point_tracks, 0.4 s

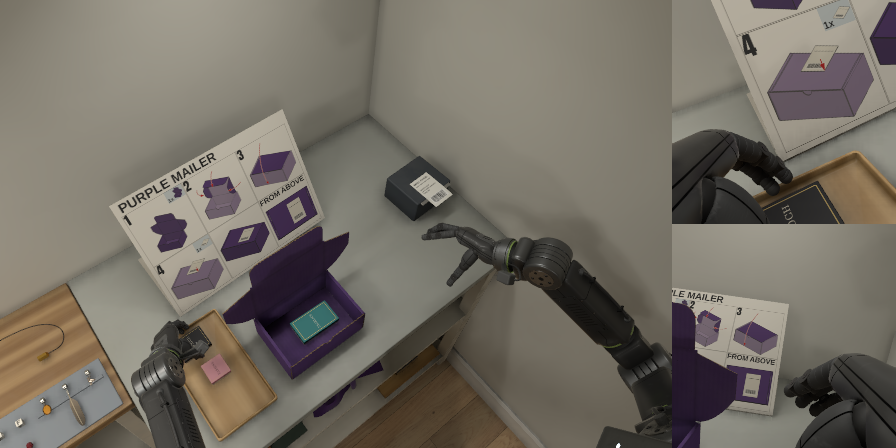R 200 67 1020, -66 47 59, -42 -88 24, 81, tips 13 -10 103, 18 89 104, 3 90 105, -11 90 102, -24 88 86. L -306 248 1110, 30 30 91, 63 65 -42, 60, tips 12 -3 105, 20 -76 106, 6 -75 106, -8 -34 55, -18 -33 50. Base. Camera 1101, 2 -56 -83
0: (489.4, 228.8, 0.949)
1: (450.3, 281.2, 1.007)
2: (426.2, 234.9, 1.032)
3: (0.013, -0.010, 0.103)
4: (0.018, 0.089, 0.104)
5: (0.003, 0.090, 0.105)
6: (-0.011, 0.090, 0.102)
7: (-0.024, 0.088, 0.086)
10: (155.3, 334.8, 1.001)
11: (200.0, 354.9, 1.093)
12: (180.5, 326.9, 1.127)
13: (0.012, -0.003, 0.105)
14: (0.020, -0.076, 0.106)
15: (0.006, -0.075, 0.106)
16: (-0.008, -0.034, 0.055)
17: (-0.018, -0.033, 0.050)
base: (0.000, 0.000, 0.000)

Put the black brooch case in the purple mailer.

0: (489.6, 228.8, 0.949)
1: (450.5, 281.2, 1.007)
2: (426.4, 235.0, 1.032)
10: (158.1, 338.4, 1.015)
11: (202.0, 358.0, 1.107)
12: (182.5, 330.1, 1.141)
13: (0.013, -0.003, 0.105)
15: (0.006, -0.075, 0.105)
16: (-0.009, -0.034, 0.056)
